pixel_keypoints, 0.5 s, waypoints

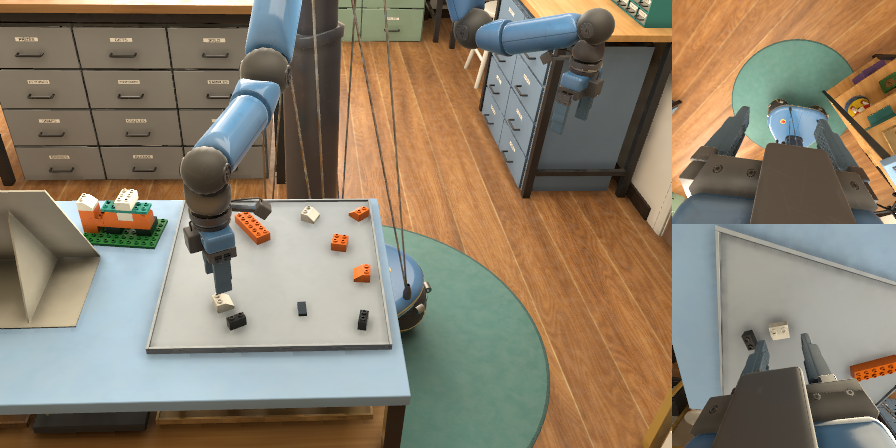R -210 92 1134, -2 79 61, -45 -56 70, 47. L 545 -241 1485, -2 80 60, -74 39 -55, 94. Base. Camera 1698, 2 -80 -60

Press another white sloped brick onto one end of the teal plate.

R379509506391606504379572505 L744273500 B500500500
